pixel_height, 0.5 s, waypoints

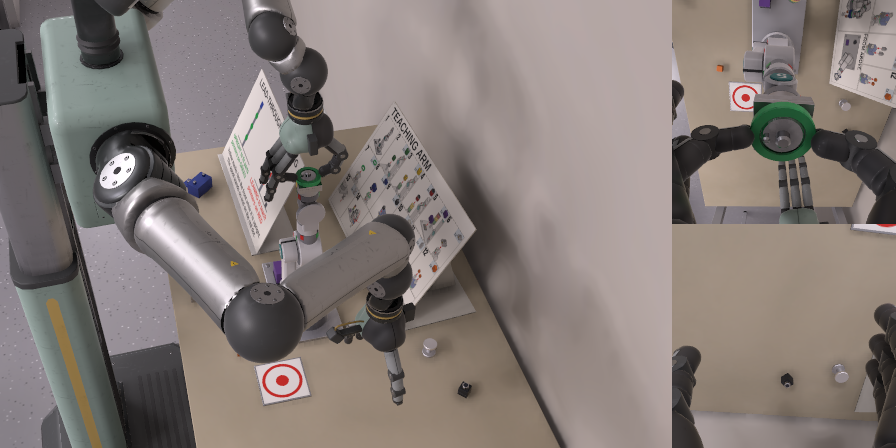R 109 1231 891, 0 100 1, -42 -1 91, 126, tips 0 -74 144, 23 72 147, 0 72 146, -23 72 147. L -19 1036 1150, 4 100 3, 97 -5 26, 38, tips 0 28 129, 23 -78 145, 0 -28 130, -23 -78 145. Base. Camera 1432, 2 71 71, 100 -3 0

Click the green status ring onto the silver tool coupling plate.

R377362200500500500499t500500500i500500500m500500500r500500500 L308183382500500500486t500491496i500500500m500514494r500500500
